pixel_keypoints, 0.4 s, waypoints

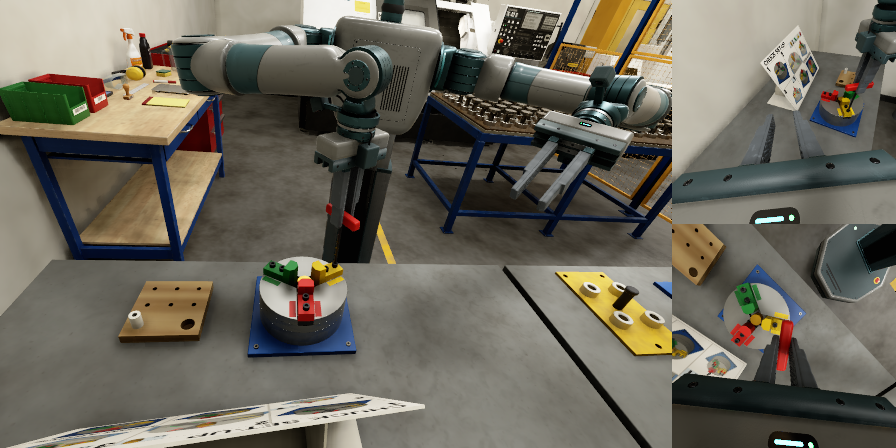R 12 -13 624, -12 82 56, 74 -30 60, 17. L 316 -46 521, -69 70 -20, -65 -48 58, 32. Base. Camera 567, 12 -82 -56

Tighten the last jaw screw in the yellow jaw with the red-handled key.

R513408505500492521510493490 L732385500 B500500500
